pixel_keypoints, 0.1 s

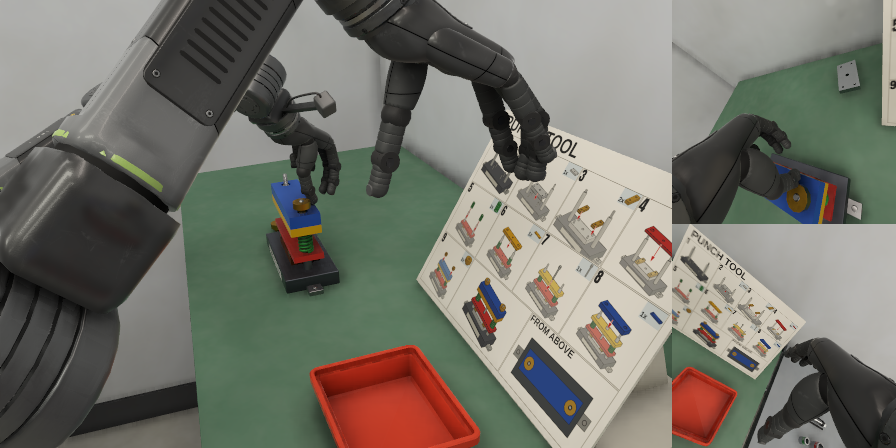R 89 -42 466, 7 91 40, 96 -17 21, 96, tips 15 -12 123, 21 106 124, 4 106 125, -13 107 122, -28 104 102. L -30 -53 970, 7 91 40, -52 38 -76, 32, tips 19 -27 124, 24 -73 125, 7 -74 125, -10 -40 66, -21 -39 60. Base. Camera 483, -7 -91 -40

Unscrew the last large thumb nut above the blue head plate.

R610178500 L464345501460461499479443503t495503500i500499500m500500500r500500499l500500500 B500500500
